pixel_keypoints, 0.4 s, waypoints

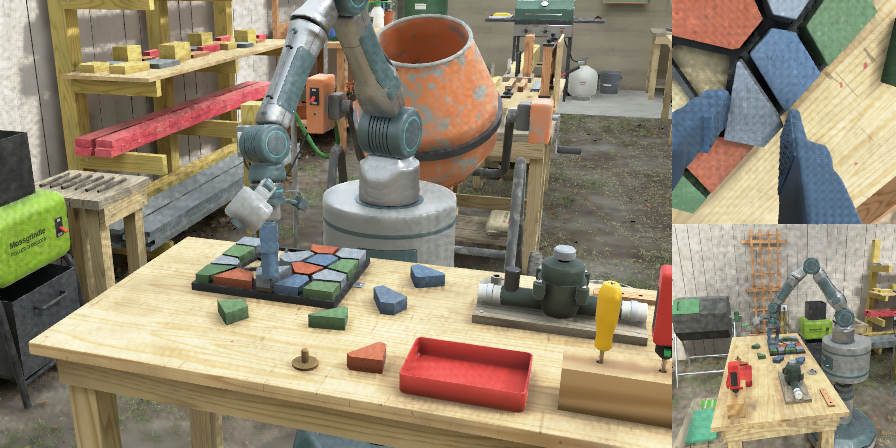R -128 94 1471, 3 99 12, 12 12 -99, 49. Base. Camera 625, -1 -95 -33

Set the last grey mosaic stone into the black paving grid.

R431482501433568498434577504 B500500500
